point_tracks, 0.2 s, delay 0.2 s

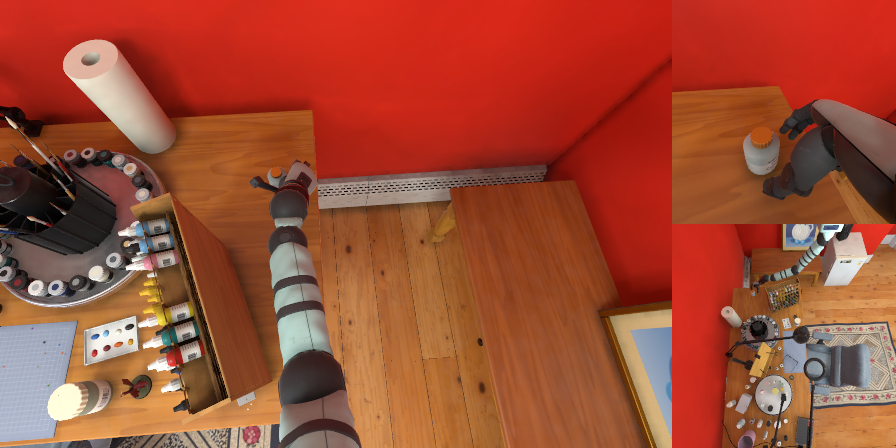R -130 -111 868, -40 9 91, 51 -80 31, 69, tips 15 4 124, 24 88 125, 5 89 125, -11 40 66, -27 38 59. Base. Camera 813, 0 -36 -93
0: (300.1, 170.3, 0.758)
1: (276.8, 194.1, 0.854)
2: (295.5, 168.7, 0.881)
3: (0.015, 0.004, 0.124)
4: (0.024, 0.088, 0.125)
5: (0.005, 0.089, 0.125)
6: (-0.011, 0.040, 0.066)
7: (-0.027, 0.038, 0.059)
base: (0.000, 0.000, 0.000)

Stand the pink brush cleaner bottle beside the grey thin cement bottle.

0: (318.3, 188.0, 0.718)
1: (289.0, 206.8, 0.813)
2: (309.9, 180.5, 0.838)
3: (0.015, 0.005, 0.124)
7: (-0.027, 0.038, 0.058)
